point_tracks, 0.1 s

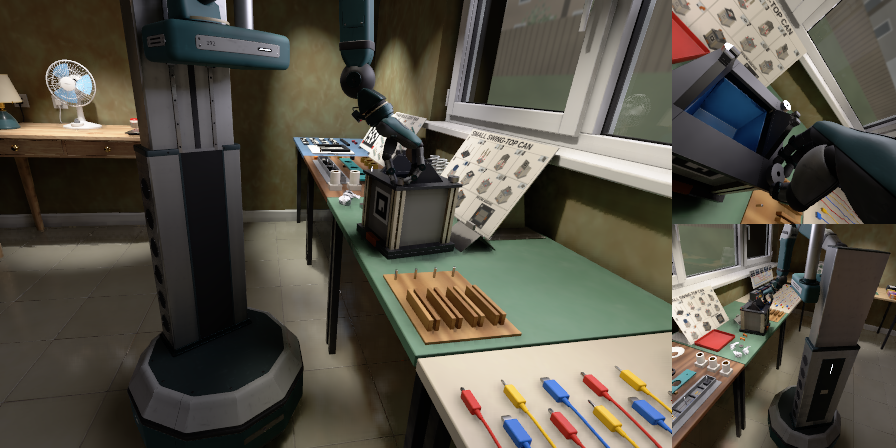R 150 -103 812, -5 99 15, 100 5 1, 15, tips 11 30 123, 24 62 125, 6 58 122. Base. Camera 1095, 5 -93 -36
0: (404.5, 124.1, 0.793)
1: (392.8, 177.6, 0.812)
2: (407.9, 178.3, 0.812)
3: (0.011, 0.030, 0.123)
4: (0.024, 0.062, 0.125)
5: (0.006, 0.058, 0.122)
base: (0.000, 0.000, 0.000)

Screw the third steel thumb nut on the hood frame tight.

0: (407.2, 124.1, 0.775)
1: (396.1, 177.9, 0.813)
2: (405.1, 178.8, 0.809)
3: (0.020, 0.056, 0.113)
4: (0.021, 0.047, 0.120)
5: (0.005, 0.052, 0.120)
base: (0.000, 0.000, 0.001)
